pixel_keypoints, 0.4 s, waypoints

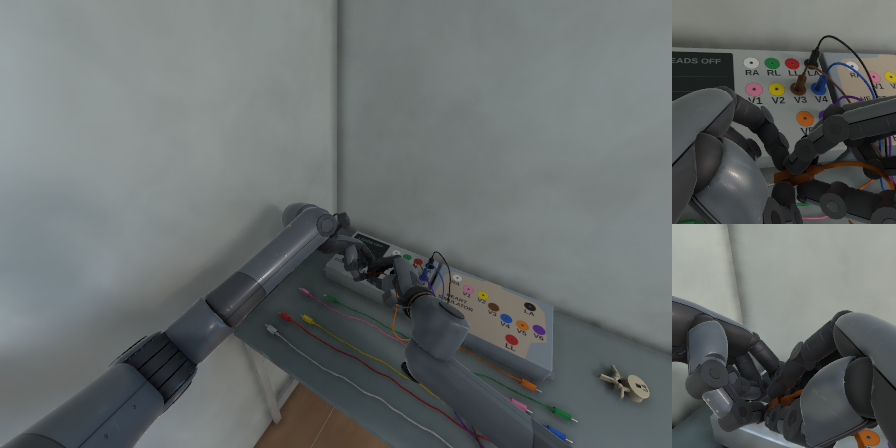R 89 121 658, -59 21 78, 39 -77 50, 2, tips 17 38 123, 25 59 125, 6 56 124, -13 40 61. L 77 130 679, 47 88 1, -43 24 -87, 2, tips 17 -33 107, 25 -58 109, 6 -45 64, -14 -43 57. Base. Camera 667, 0 -80 -61

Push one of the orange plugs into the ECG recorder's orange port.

R577569500535579502537571497t503523490i499488495m500491495r500501497 L504510503526577497530570509t500505500i501492499m500501505r500501505 B500500500
